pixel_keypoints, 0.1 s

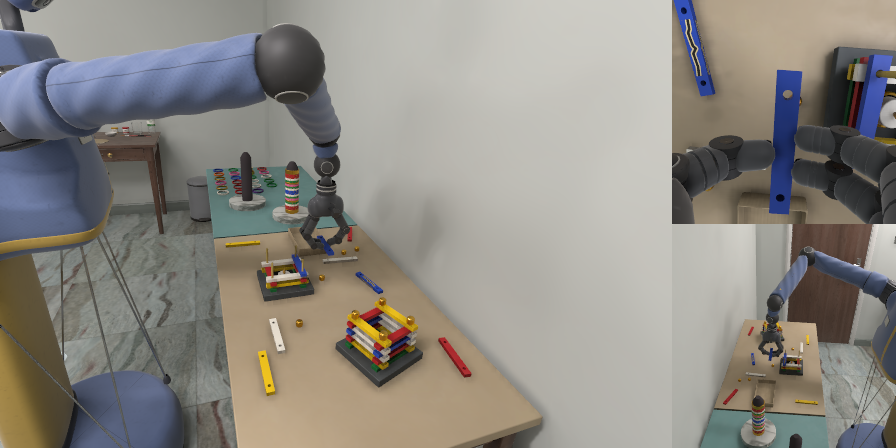R -36 69 1185, -4 91 41, -94 10 -32, 14, tips 0 -19 158, 15 17 159, -15 17 160. Base. Camera 644, 5 -92 -40

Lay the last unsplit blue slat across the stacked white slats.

R472474472474528471468529475t500504498i500496499m500497498 B500500500
